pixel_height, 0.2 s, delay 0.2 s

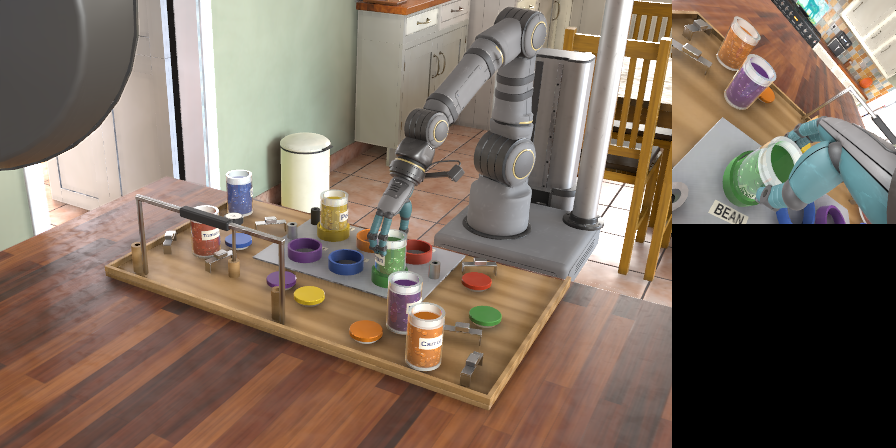R 109 616 1252, 0 100 0, -65 0 -76, 49, tips 13 10 105, 20 72 105, 5 71 105. Base. Camera 705, 1 42 91, 100 -2 0

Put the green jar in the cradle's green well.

R391241090500500500508t500495500i500505500m500505500 B500500500
